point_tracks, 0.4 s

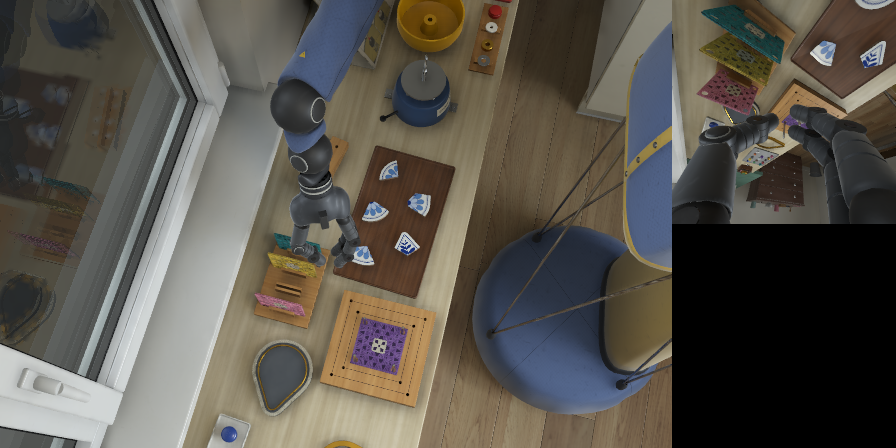R -14 62 1512, 11 70 70, 97 -22 7, 12, tips 0 -18 176, 15 17 178, -15 17 179. Camera 1625, -5 -33 -94
0: (319.8, 210.5, 1.428)
1: (319.5, 256.3, 1.511)
2: (335.7, 252.6, 1.513)
3: (0.000, -0.018, 0.176)
4: (0.015, 0.017, 0.178)
5: (-0.015, 0.017, 0.179)

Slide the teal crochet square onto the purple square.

0: (298.1, 205.7, 1.423)
1: (301.1, 245.7, 1.517)
2: (313.7, 236.0, 1.526)
4: (0.015, 0.016, 0.178)
5: (-0.015, 0.017, 0.178)
